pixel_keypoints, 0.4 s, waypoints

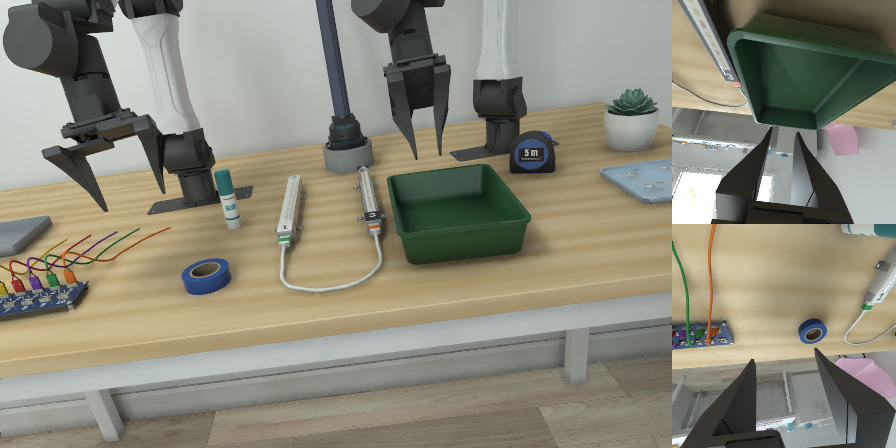R -274 -40 680, 31 95 4, 93 -31 17, 75. L 127 -105 705, 11 94 -32, 98 -16 -13, 30. Camera 317, -15 -90 -40

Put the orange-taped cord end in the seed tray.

L520308466548426502514434500
